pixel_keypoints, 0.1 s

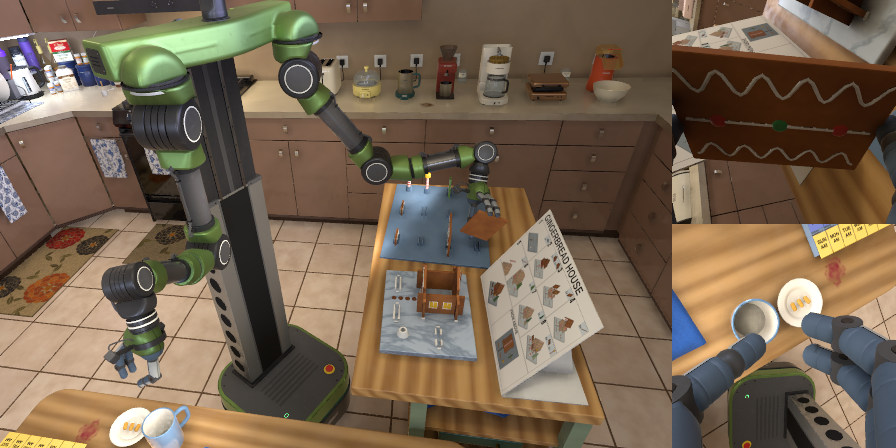R -442 333 937, -38 81 45, -82 -52 24, 23, tips 0 -21 145, 12 20 147, -12 20 147. L 449 0 1312, -4 88 -48, -18 46 87, 126, tips 0 71 146, 12 -75 146, -12 -74 146. Base. Camera 942, -6 -82 -57

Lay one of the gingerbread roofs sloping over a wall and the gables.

R310668500308734499292714501t500500500i500500500m500500500 L647456460638519478648501476t500488503i500508503m500512504 B500500500
